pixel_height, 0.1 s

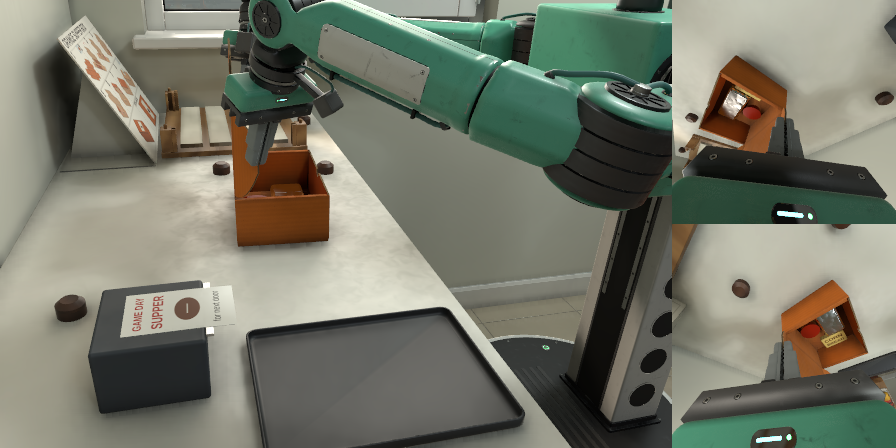R -163 253 1060, -13 92 -37, 95 2 -30, 2. L -104 254 747, -25 92 30, -78 -1 -63, 2. Base. Camera 421, 1 43 90, 100 -2 0

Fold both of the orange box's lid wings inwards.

R255101167499538501498 L268151165500463501498
